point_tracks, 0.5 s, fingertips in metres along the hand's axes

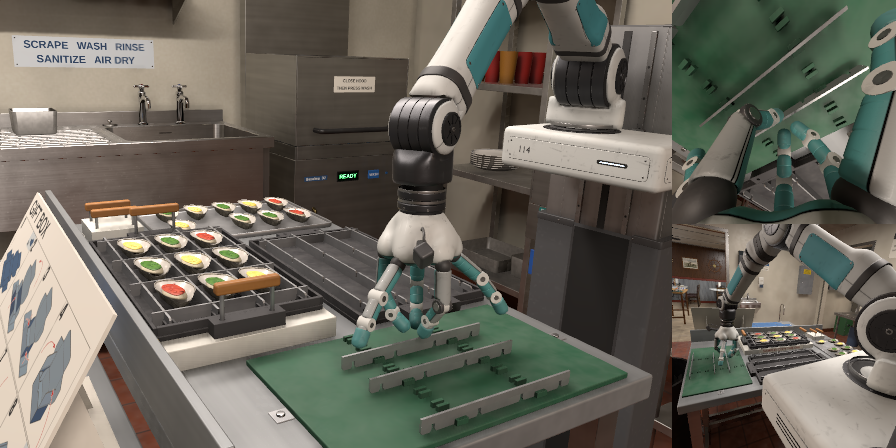R 105 128 823, -1 98 22, -51 -19 84, 16, tips 0 -14 147, 111 -36 129, 10 14 146, -10 14 146, -111 -36 130. Base. Camera 377, 3 -96 -26
0: (419.3, 232.1, 0.797)
1: (424.6, 326.8, 0.808)
2: (407.6, 317.9, 0.838)
3 thumb: (0.000, -0.014, 0.147)
4 index: (0.111, -0.036, 0.129)
5 middle: (0.010, 0.014, 0.146)
6 ring: (-0.010, 0.014, 0.146)
7 little: (-0.111, -0.036, 0.130)
base: (0.000, 0.000, 0.000)

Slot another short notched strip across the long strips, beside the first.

0: (417.2, 250.9, 0.804)
1: (422.5, 344.5, 0.815)
2: (405.6, 335.1, 0.845)
4 index: (0.112, -0.037, 0.129)
6 ring: (-0.009, 0.013, 0.146)
7 little: (-0.112, -0.036, 0.129)
